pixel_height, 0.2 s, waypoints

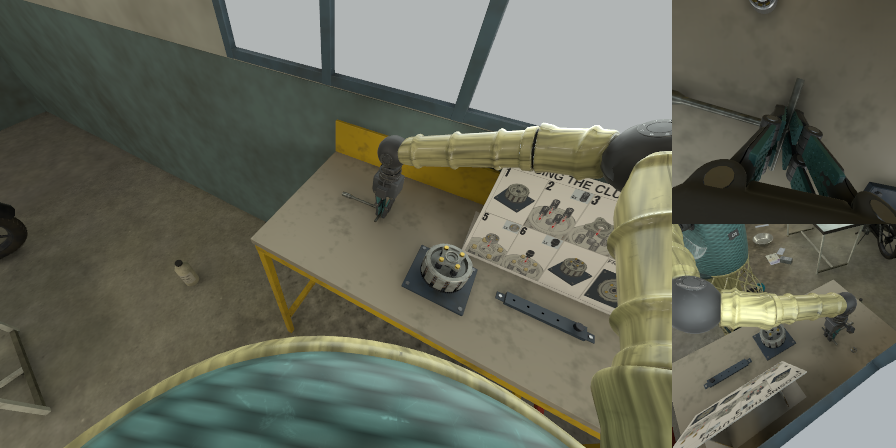R 159 708 647, 1 100 1, 84 -1 -54, 8. Base. Camera 731, 0 77 63, 100 0 0

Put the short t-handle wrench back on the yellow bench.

R382209017500500500492 B500500500
